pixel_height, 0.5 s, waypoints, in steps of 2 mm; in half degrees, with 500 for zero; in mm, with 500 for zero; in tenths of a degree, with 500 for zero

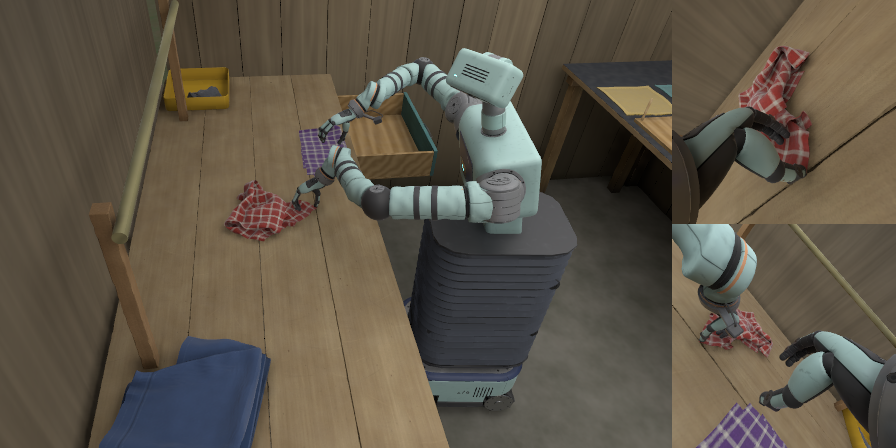R 19 934 1498, -31 94 -14, -87 -34 -37, 50, tips 13 8 105, 17 71 105, 3 71 105. L -55 1077 1328, 0 100 0, 97 0 22, 42, tips 12 -12 105, 18 -66 105, 4 -66 105. Base. Camera 1893, 2 66 75, 100 -4 0

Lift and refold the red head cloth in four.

R331139480500500500501t499500500i500501500m500500500 L306206404500500500499t500499500i500500500m500501500 B500500500
